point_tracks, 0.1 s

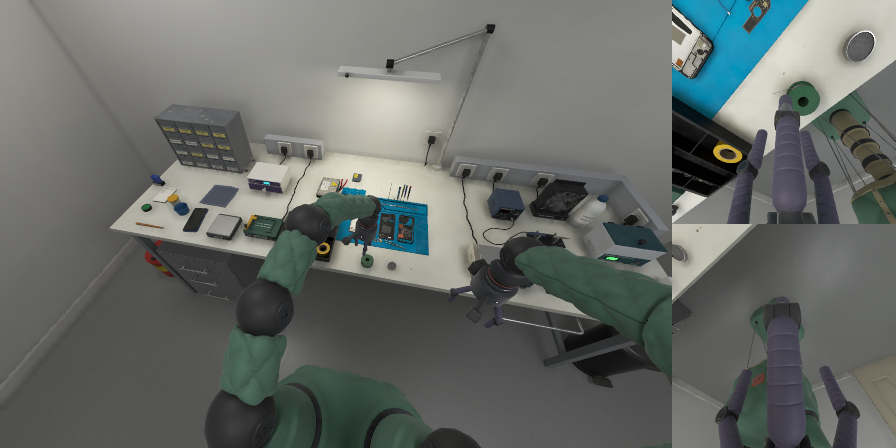R 365 217 675, 0 64 77, 98 16 -13, 102. L 114 94 1043, 0 63 77, 87 38 -31, 50. Camera 956, 0 -63 -77
0: (492.5, 283.8, 0.582)
1: (447.4, 299.4, 0.683)
2: (494.9, 308.3, 0.667)
10: (365.2, 227.8, 0.950)
11: (370.2, 249.1, 1.032)
12: (354.9, 242.3, 1.053)

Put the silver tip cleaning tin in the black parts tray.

0: (492.6, 283.9, 0.582)
1: (447.4, 299.4, 0.683)
2: (495.0, 308.4, 0.667)
10: (383.1, 232.6, 0.933)
11: (386.9, 253.9, 1.015)
12: (371.0, 246.9, 1.037)
